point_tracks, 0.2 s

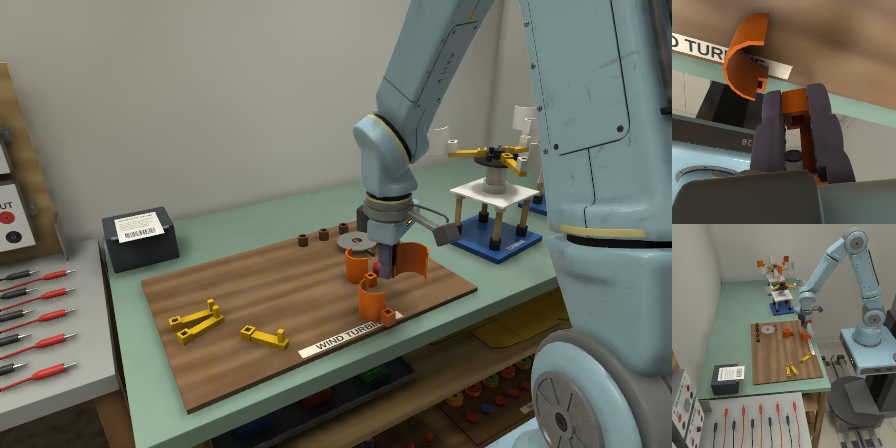R 75 66 649, 3 91 42, 49 -38 79, 15. Base. Camera 417, -3 -91 -42
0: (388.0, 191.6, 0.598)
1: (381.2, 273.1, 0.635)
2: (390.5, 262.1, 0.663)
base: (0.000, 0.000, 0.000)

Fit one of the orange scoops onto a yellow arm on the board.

0: (347.7, 189.5, 0.567)
1: (344.3, 274.5, 0.606)
2: (352.8, 265.4, 0.628)
